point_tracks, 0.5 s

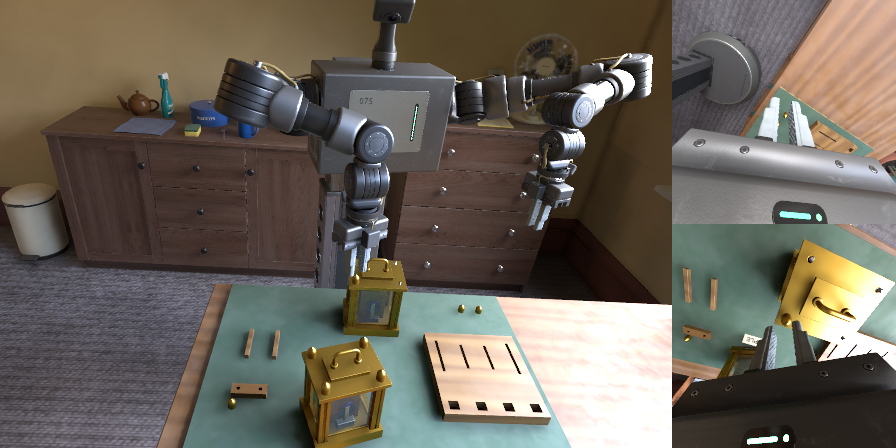R 44 95 972, -7 86 50, 83 -23 51, 23. L 506 -3 1134, -7 86 50, 38 49 -79, 14. Base. Camera 765, 7 -86 -50
0: (360.7, 218.6, 0.913)
1: (347.2, 269.2, 0.962)
2: (362.9, 263.8, 0.983)
10: (548.6, 178.7, 1.074)
11: (538.9, 225.1, 1.120)
12: (529.1, 218.6, 1.147)
base: (0.000, 0.000, 0.000)

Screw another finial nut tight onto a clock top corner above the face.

0: (319.6, 240.9, 0.850)
1: (313.9, 298.8, 0.887)
2: (319.2, 282.8, 0.933)
10: (548.4, 178.5, 1.074)
11: (538.8, 224.9, 1.121)
12: (528.9, 218.4, 1.147)
